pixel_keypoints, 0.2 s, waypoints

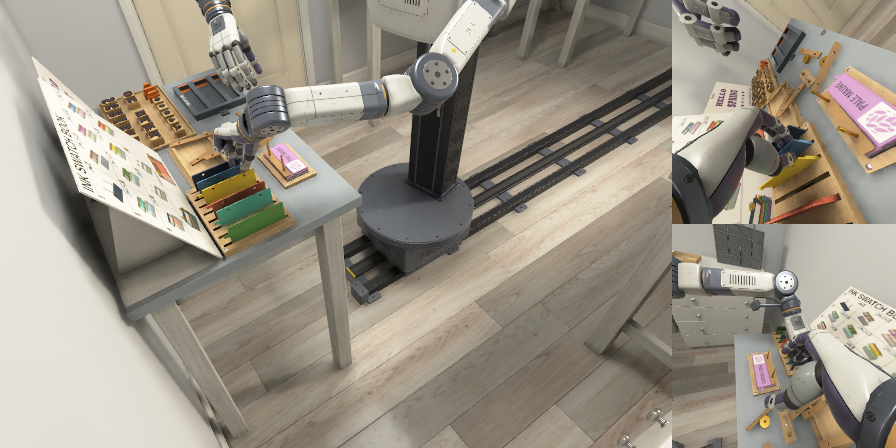R -184 -335 1000, 47 72 51, -4 59 -80, 73, tips 15 2 125, 21 89 125, 4 91 125, -12 92 122, -28 93 107. L -212 -128 977, -24 73 64, 56 64 -53, 12, tips 15 -33 124, 23 -60 126, 6 -60 126, -9 -40 66, -21 -39 59. Base. Camera 1467, -6 -69 -72

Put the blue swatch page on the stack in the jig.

R386201500421268498414287503t500501500i500502500m500500500r500500500l501499501 L410338500405415503401406496t500494500i500509499m500508499r500501500l500500500 B499500500
